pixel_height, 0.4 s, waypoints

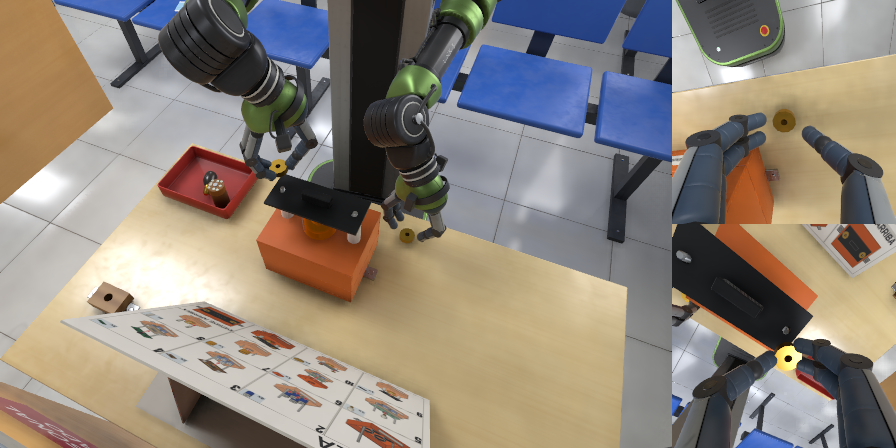R -97 485 451, -6 100 -2, -94 -6 -33, 17, tips 0 -15 141, 12 18 145, -12 19 145. L 128 650 441, -4 100 3, 78 5 -62, 39, tips 0 29 146, 12 -27 147, -12 -27 147. Base. Camera 693, -1 82 57, 100 2 0

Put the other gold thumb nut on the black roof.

R281178198500485500485t500529485i500472488m500471487 L409226044500500500501t500500500i500500500m500501500 B500500500
